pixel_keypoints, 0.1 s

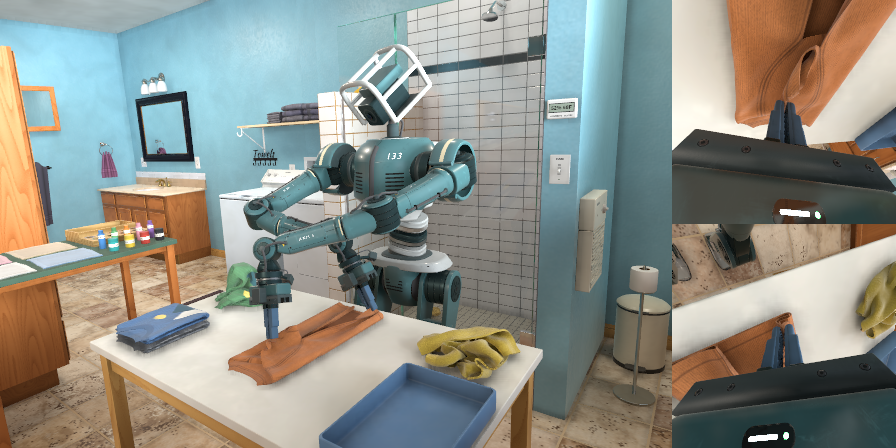R 103 240 1319, 43 89 -14, 63 -40 -66, 5. L -158 271 1126, 8 99 -15, 74 -16 -65, 3. Base. Camera 1382, -5 -98 -20

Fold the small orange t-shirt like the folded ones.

R515570502529628504537623499 L432598507437671508433671504 B500500500
